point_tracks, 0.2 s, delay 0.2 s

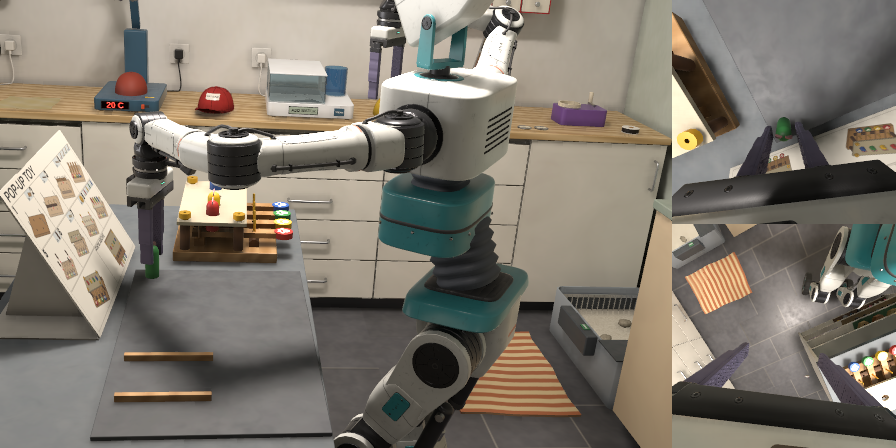R 126 -350 2073, -7 94 35, -46 28 -85, 128. L -372 59 1599, -7 94 35, -16 33 -93, 42. Base. Camera 693, 7 -94 -35
0: (387.1, 43.1, 2.032)
1: (394.1, 85.8, 2.136)
2: (371.3, 93.5, 2.011)
10: (150.1, 195.9, 1.557)
11: (145.0, 257.9, 1.570)
12: (156.4, 246.6, 1.627)
base: (0.000, 0.000, 0.000)

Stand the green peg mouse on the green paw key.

10: (150.1, 195.9, 1.557)
11: (148.9, 254.0, 1.589)
12: (152.7, 250.3, 1.608)
